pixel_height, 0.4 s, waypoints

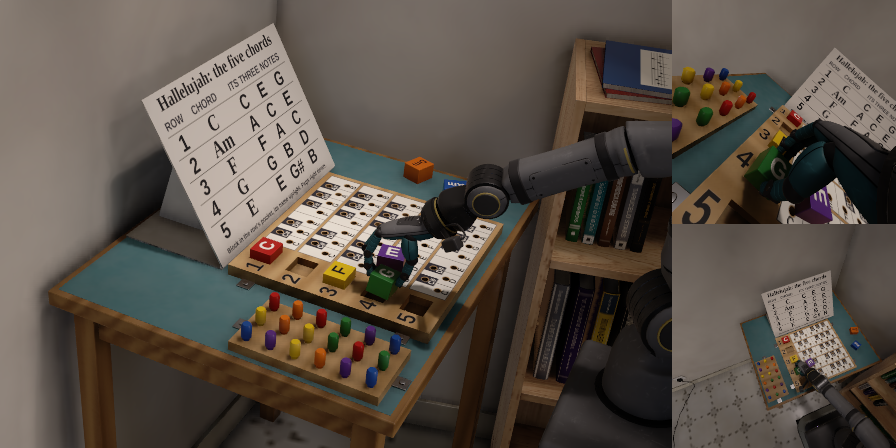R 136 857 1261, -18 98 -7, -89 -14 43, 33, tips 13 12 104, 20 58 105, 5 58 105. Base. Camera 918, 4 52 85, 100 -7 0

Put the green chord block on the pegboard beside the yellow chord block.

R378270060501500502485t501518497i499491498m500492498 B500500500
